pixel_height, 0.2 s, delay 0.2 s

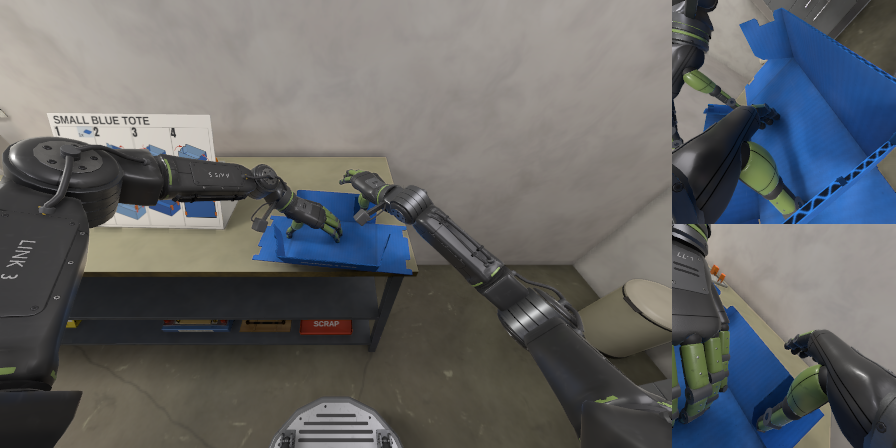R 48 441 531, -25 86 45, -43 -52 74, 96, tips 17 -13 123, 21 106 124, 4 106 125, -12 107 121, -28 103 103. L -64 511 442, 2 99 13, -100 1 8, 96, tips 16 22 117, 21 -115 117, 4 -117 119, -13 -117 116, -28 -114 95. Base. Head 0 46. Camera 520, 0 72 70, 100 0 0

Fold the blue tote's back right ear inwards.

R354200076500500500500t500502501i500500500m500499500r500499500l500502499 L313239000499501499500t500491504i500500501m500502501r500500500l500500500 B500500500
